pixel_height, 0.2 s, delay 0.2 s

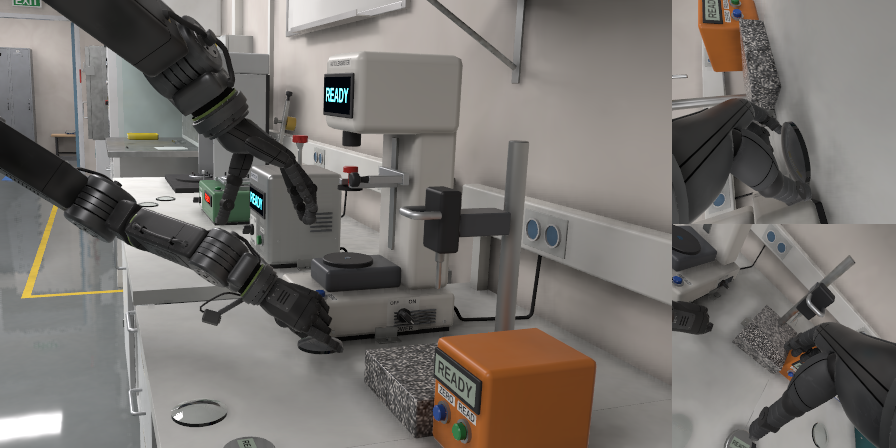R -80 147 799, 0 100 0, 95 0 32, 81, tips 13 -10 103, 18 89 104, 3 90 105, -11 90 102, -24 88 86. L -16 381 1010, 50 71 50, -72 2 69, 44, tips 11 -1 104, 13 -79 105, 5 -37 59, -8 -35 52, -18 -33 48. Camera 408, 1 19 98, 100 -3 0

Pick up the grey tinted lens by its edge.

R264214261500500500500 L318334036500500500486t500495500i499504500m500500501r500500500l500500500
